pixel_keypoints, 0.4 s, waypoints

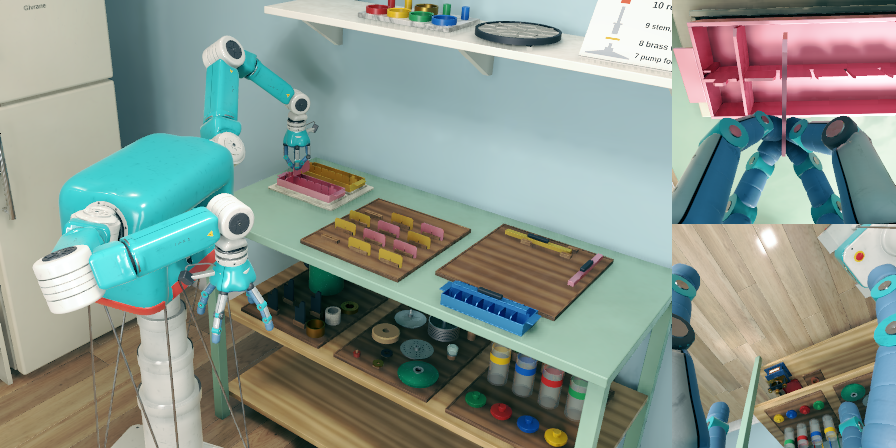R -194 178 1438, -2 90 44, 36 -41 84, 126, tips 0 -73 123, 72 0 123, 0 72 123, -72 0 123. L -127 -187 2424, -2 90 44, 100 -2 9, 0, tips 0 7 122, 7 0 122, 0 -7 122, -7 0 122. Base. Camera 1006, 2 -90 -44

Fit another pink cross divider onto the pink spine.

R396555500380667500415609500m500500500r500500500 L460362502461414503458414503t500481487i473498479m500528478r526498479 B500500500
